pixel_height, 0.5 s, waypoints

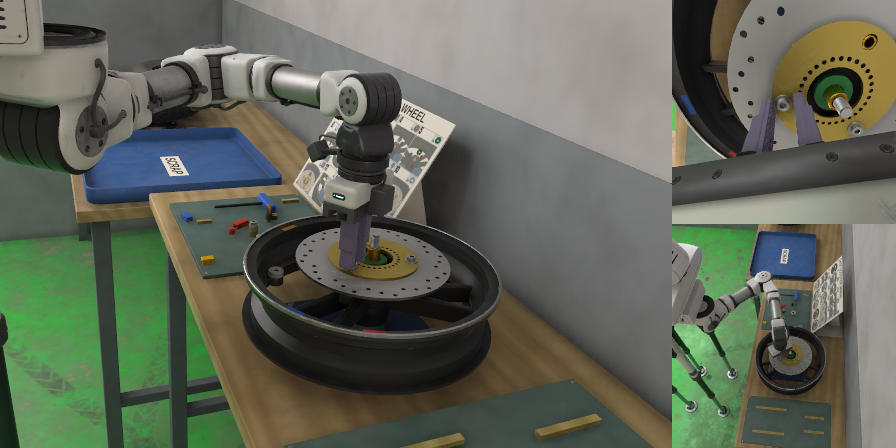R 57 400 809, 0 100 0, 52 0 86, 21. Base. Camera 541, 3 40 92, 100 -8 0

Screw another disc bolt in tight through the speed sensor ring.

R351255143500388500500 B500500500
